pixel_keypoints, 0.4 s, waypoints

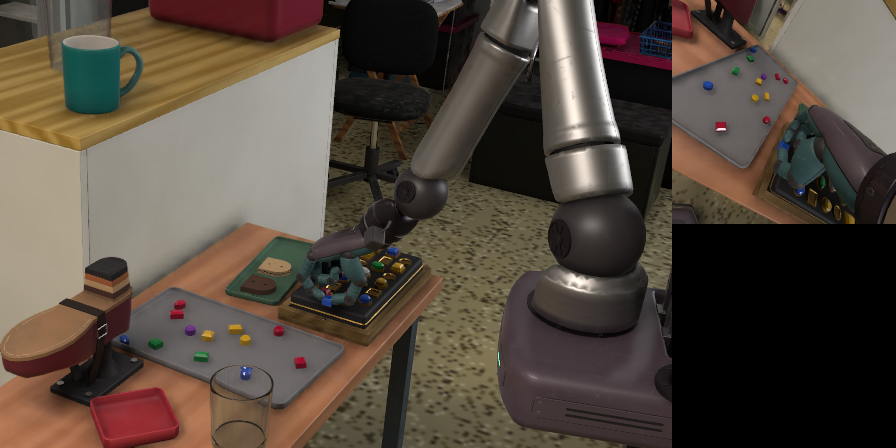R -13 119 1534, -10 90 43, -92 -25 30, 3, tips 18 33 106, 18 59 108, 7 44 67, -9 40 59, -21 41 54. Camera 1584, 8 -91 -41

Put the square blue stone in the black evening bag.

R516493522512599522501593522t500507497i501493497m500500497r499501498l500500498
